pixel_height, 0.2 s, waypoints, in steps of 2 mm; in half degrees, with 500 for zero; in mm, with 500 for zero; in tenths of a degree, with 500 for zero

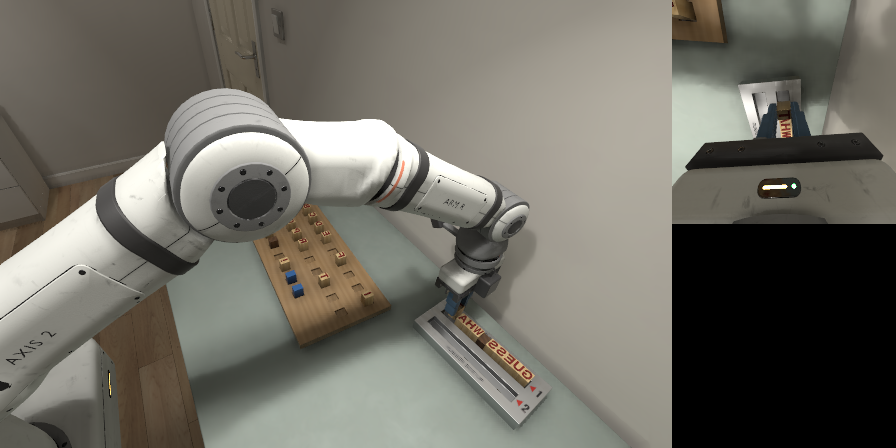R 233 515 374, 1 100 0, 82 -1 57, 19. Base. Camera 1417, 1 65 76, 100 -1 0

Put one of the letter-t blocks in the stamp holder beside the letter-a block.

R454307445500500500490 B500500500
